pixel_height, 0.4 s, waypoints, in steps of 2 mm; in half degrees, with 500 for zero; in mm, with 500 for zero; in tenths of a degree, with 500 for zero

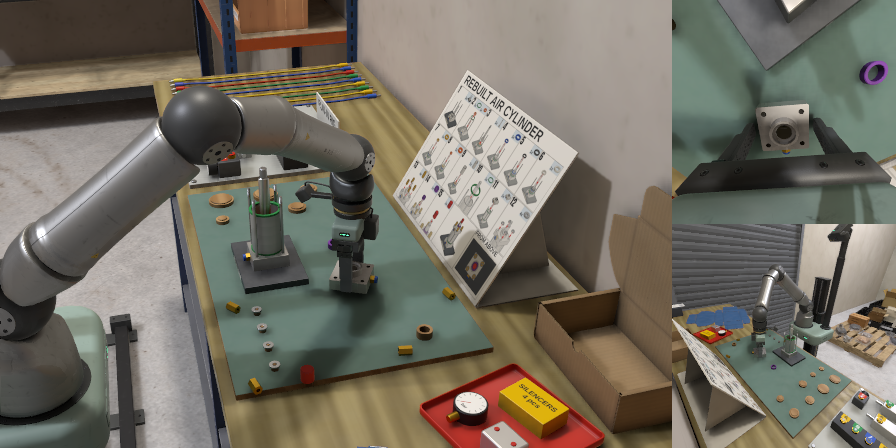R 23 765 1191, 0 100 -1, 24 0 97, 83. Base. Camera 1667, 0 49 87, 100 1 0

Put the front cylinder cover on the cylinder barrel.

R351271450500500500500
